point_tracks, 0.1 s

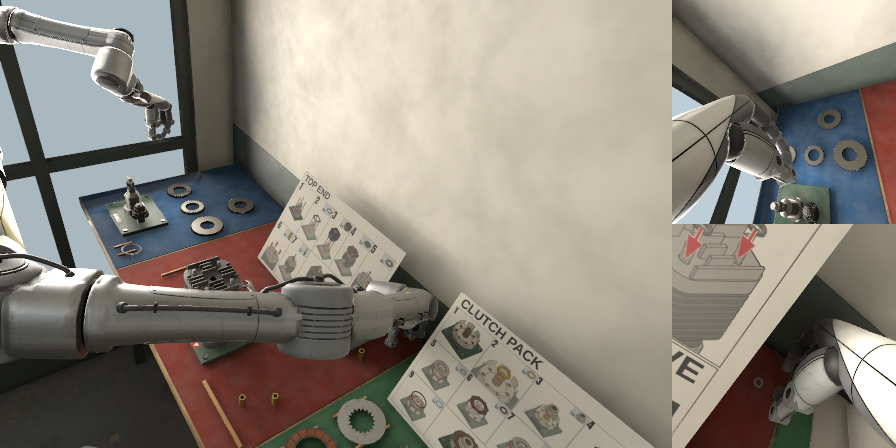R 160 282 1135, -9 81 58, 80 -29 53, 12, tips 16 30 122, 18 71 124, 7 47 80, -10 44 71. L -480 -236 1260, -11 81 58, -40 49 -77, 0, tips 19 -45 122, 20 -58 123, 7 -47 74, -11 -45 65. Base. Camera 1757, 11 -81 -58
0: (409.0, 303.2, 1.065)
1: (395.0, 340.3, 1.126)
2: (404.6, 334.8, 1.143)
3: (0.016, 0.030, 0.122)
4: (0.018, 0.071, 0.124)
5: (0.007, 0.047, 0.080)
6: (-0.010, 0.044, 0.071)
10: (154.2, 93.8, 1.191)
11: (156.8, 137.8, 1.252)
12: (161.9, 135.2, 1.268)
13: (0.019, -0.045, 0.122)
14: (0.020, -0.058, 0.123)
15: (0.007, -0.047, 0.074)
16: (-0.011, -0.045, 0.065)
base: (0.000, 0.000, 0.000)

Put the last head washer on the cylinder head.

0: (407.9, 303.4, 1.068)
1: (394.1, 340.4, 1.130)
2: (403.6, 335.0, 1.147)
3: (0.016, 0.030, 0.123)
6: (-0.011, 0.044, 0.072)
10: (154.0, 93.8, 1.191)
11: (156.6, 137.8, 1.252)
12: (161.7, 135.2, 1.268)
13: (0.019, -0.046, 0.121)
14: (0.020, -0.056, 0.122)
16: (-0.010, -0.045, 0.066)
